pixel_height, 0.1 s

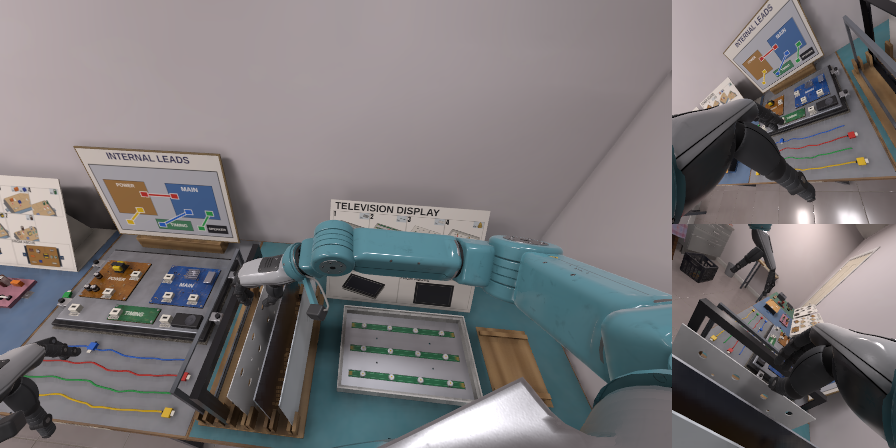R -155 491 283, -25 97 3, -96 -25 14, 20, tips 15 30 124, 24 64 125, 7 65 125. L -448 504 132, 0 100 0, 35 0 -94, 96, tips 15 12 123, 21 -106 124, 4 -106 125. Base. Head -20 45. Camera 750, 0 70 71, 100 0 0

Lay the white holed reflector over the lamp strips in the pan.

R251302238501496505501t500500500i500501500m500500500 L058386246500500500500 B500500500
